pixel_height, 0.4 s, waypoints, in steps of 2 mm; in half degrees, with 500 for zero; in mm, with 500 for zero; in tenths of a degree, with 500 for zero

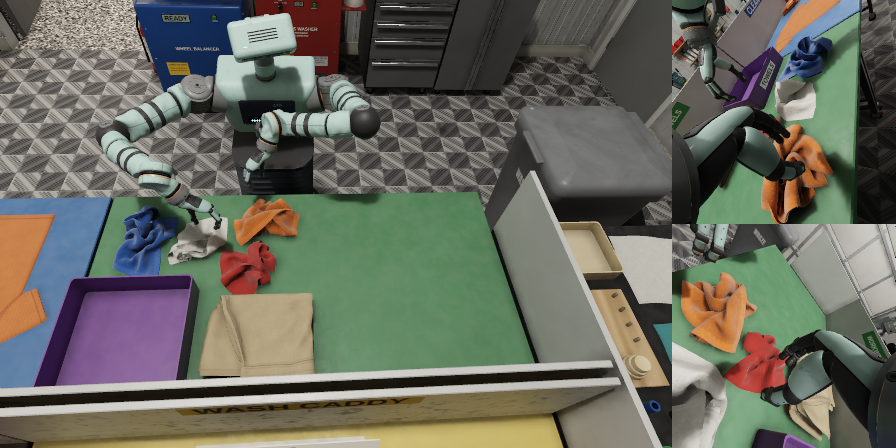R -333 978 686, -2 99 -11, 99 1 -12, 46, tips 13 11 105, 18 70 106, 3 70 105. L -216 1018 900, 0 100 0, 62 0 79, 38, tips 13 -15 104, 18 -64 105, 3 -67 105. Base. Camera 1953, 4 81 58, 100 -5 0

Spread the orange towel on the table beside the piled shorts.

R221221482506478499497t500499500i500497500m500497500 L256177466500493500502t500502500i500498500m500501500 B500500500
